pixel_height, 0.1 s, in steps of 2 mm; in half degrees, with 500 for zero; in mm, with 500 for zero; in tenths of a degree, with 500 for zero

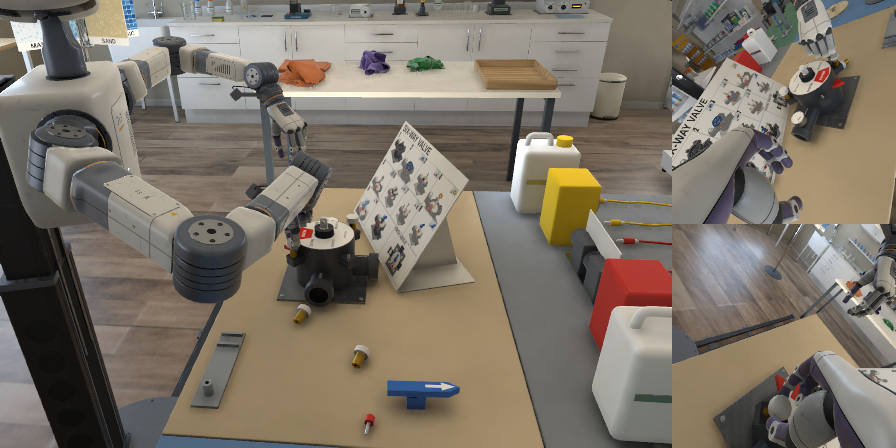R -109 596 1039, 0 100 1, -33 0 95, 14, tips 16 26 123, 16 66 124, 6 43 72, -9 40 64, -21 39 58. L -141 529 1378, 0 100 0, -72 0 70, 35, tips 15 -22 124, 23 -71 125, 7 -72 125, -10 -40 66, -21 -40 59. Base. Camera 1552, -1 47 88, 100 2 0

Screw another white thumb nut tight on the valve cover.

R292240478500499500499t499504500i500496500m500500501r499500501l500500501 L287155512t500500500i500499501r500500500l500500500 B500500500
